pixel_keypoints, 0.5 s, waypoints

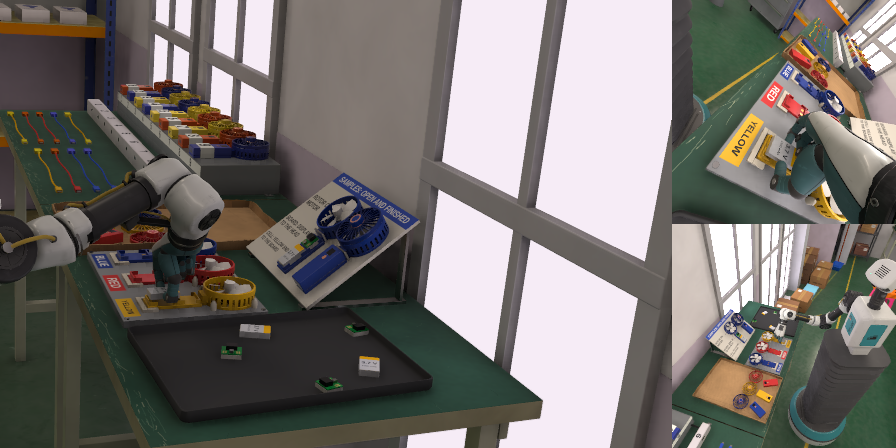R -292 127 1685, -9 96 28, -38 -29 88, 16, tips 17 25 106, 18 67 108, 6 45 62, -10 42 56, -22 42 51. Base. Camera 645, 9 -96 -28

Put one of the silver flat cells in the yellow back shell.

R332519501330622505327615497t500502499i501494497m500499500r500500500l500500500 B500500500
